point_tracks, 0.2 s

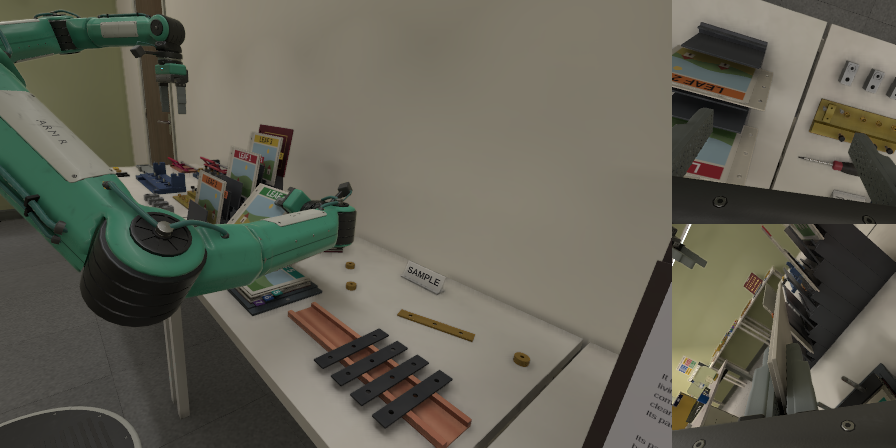R -127 -47 838, -62 -23 75, 53 58 62, 5. L -484 -343 1058, -6 95 31, -71 -26 66, 110. Base. Camera 395, 6 -95 -31
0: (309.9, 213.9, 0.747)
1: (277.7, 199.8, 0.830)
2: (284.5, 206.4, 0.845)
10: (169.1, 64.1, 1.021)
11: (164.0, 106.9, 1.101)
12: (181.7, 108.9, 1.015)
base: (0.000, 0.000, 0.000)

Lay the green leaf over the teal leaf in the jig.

0: (313.0, 220.2, 0.740)
1: (281.3, 206.4, 0.825)
2: (285.9, 212.6, 0.836)
10: (169.1, 64.1, 1.021)
11: (164.0, 106.9, 1.101)
12: (181.7, 109.0, 1.015)
base: (0.000, 0.000, 0.001)
